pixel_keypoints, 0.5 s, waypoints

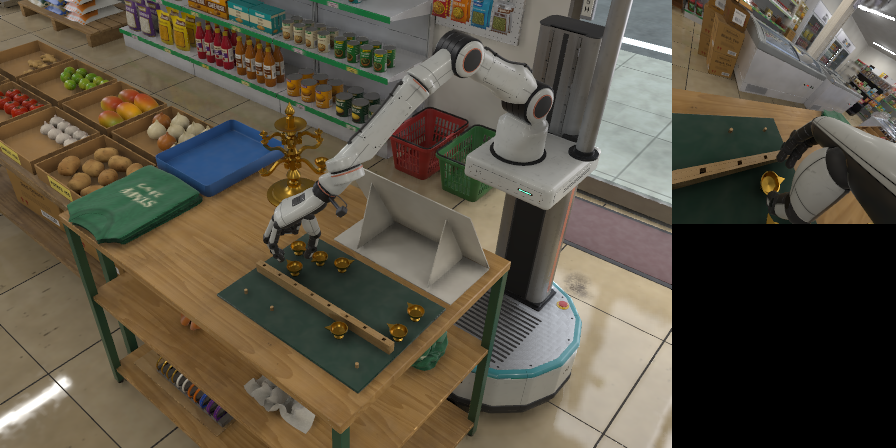R -113 79 1772, -2 80 60, -100 2 -6, 51, tips 22 31 176, 34 103 177, 9 104 177, -14 57 93, -30 55 84. Base. Camera 2041, -1 -79 -61

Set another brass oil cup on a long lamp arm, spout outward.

R457506513470556513447557513t500503500i500499500m500497500r499500500l500500500 B500500500
